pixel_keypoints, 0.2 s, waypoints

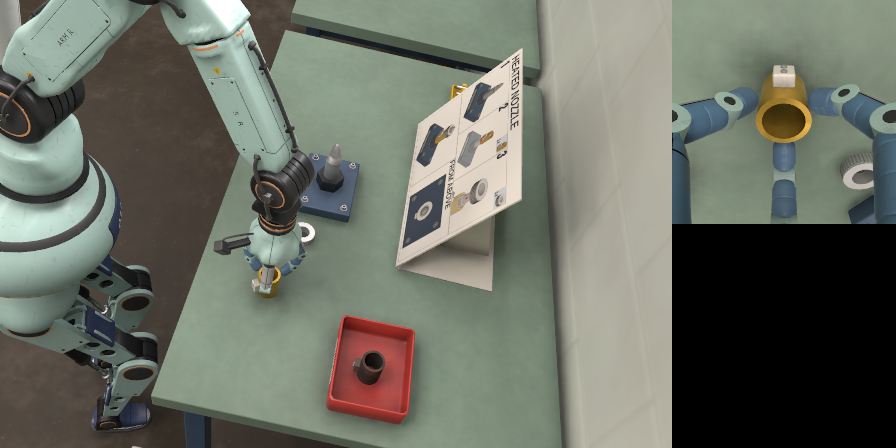R -117 88 1153, -16 61 78, 11 -77 63, 40, tips 0 -29 146, 24 14 146, -24 14 146. Base. Camera 1018, 15 -61 -78

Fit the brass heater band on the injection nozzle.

R439515505430595506435557503t500504501i497499501m503499501 B500500500
